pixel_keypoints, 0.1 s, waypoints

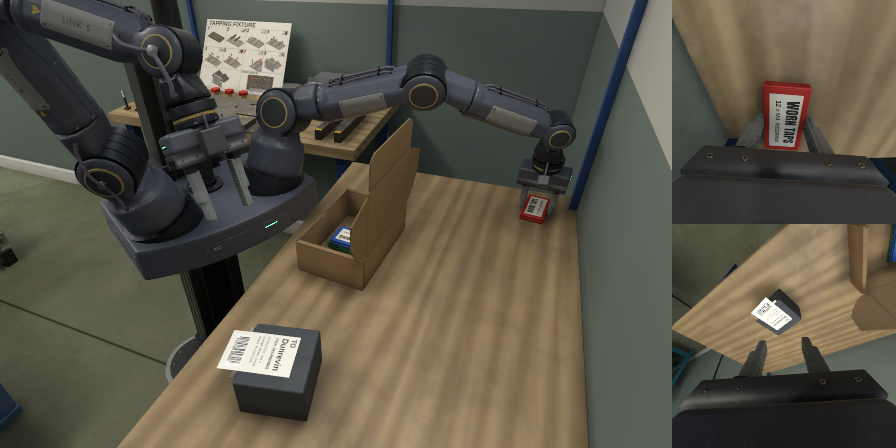R -162 -28 657, 29 92 25, 77 -38 51, 50. L 510 -46 1115, 12 72 68, -85 -28 44, 55. Base. Camera 1471, -3 -82 -57

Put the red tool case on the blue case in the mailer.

R363354500371483500412458500 L710404489685457488713467491 B500500500
